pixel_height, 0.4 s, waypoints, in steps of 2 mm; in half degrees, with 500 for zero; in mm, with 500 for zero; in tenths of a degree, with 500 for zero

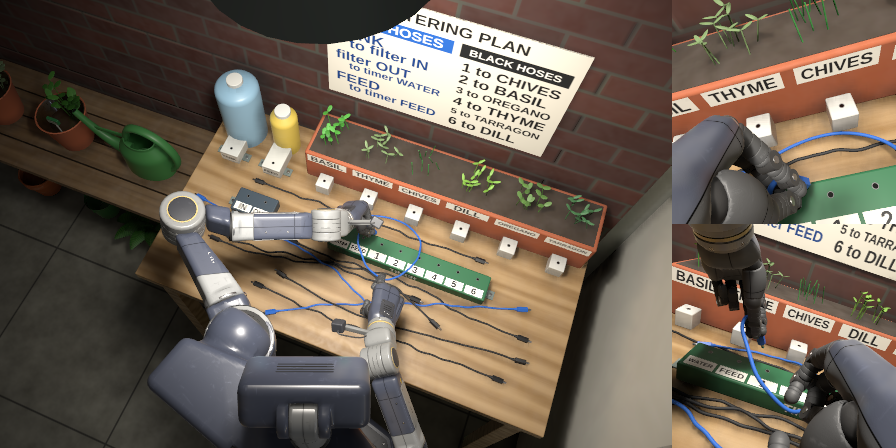R 60 1405 471, -22 87 44, 43 -32 85, 14, tips 17 25 106, 18 65 107, 6 44 73, -10 40 65, -21 39 59. L 57 1407 635, 31 94 -17, -17 -12 -98, 0, tips 16 -44 124, 25 -49 125, 6 -48 125, -10 -42 60, -22 -41 54. Base. Camera 2372, -1 91 42, 100 2 0

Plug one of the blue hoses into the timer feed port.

R378283484497502514499t500501501i499502501m500500500r500500500l500500501 L370235483492511479500t500496499i498505498m500502499r500500499l501500500 B500500500
